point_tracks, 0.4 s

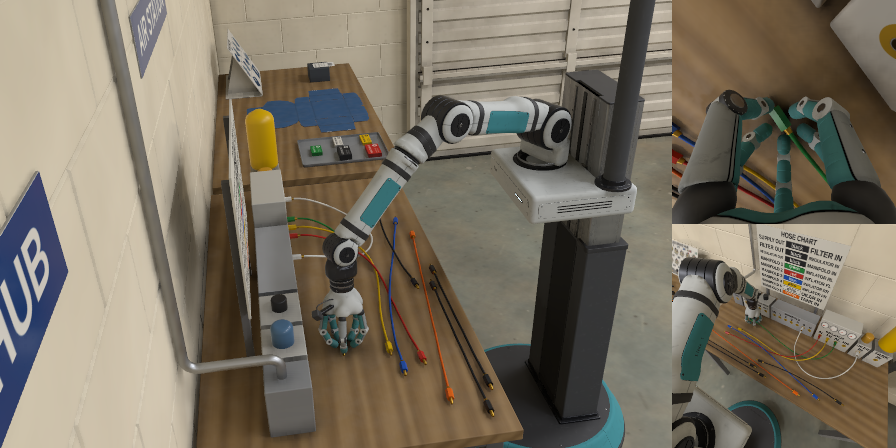R 21 295 1720, 4 93 37, 5 -37 93, 39, tips 0 -33 147, 22 -8 146, 15 20 146, -15 20 146, -23 -7 146. Base. Camera 1118, -5 -87 -49
0: (341.5, 297.4, 1.676)
1: (342.9, 345.9, 1.692)
2: (343.7, 333.5, 1.747)
3: (0.000, -0.033, 0.147)
4: (0.022, -0.008, 0.146)
5: (0.015, 0.020, 0.146)
6: (-0.015, 0.020, 0.146)
7: (-0.023, -0.007, 0.146)
base: (0.000, 0.000, 0.000)

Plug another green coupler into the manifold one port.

0: (341.7, 297.9, 1.677)
1: (343.5, 343.4, 1.707)
2: (343.9, 336.6, 1.736)
3: (0.000, -0.024, 0.144)
4: (0.014, -0.005, 0.142)
5: (0.010, 0.013, 0.142)
6: (-0.010, 0.013, 0.142)
7: (-0.014, -0.004, 0.142)
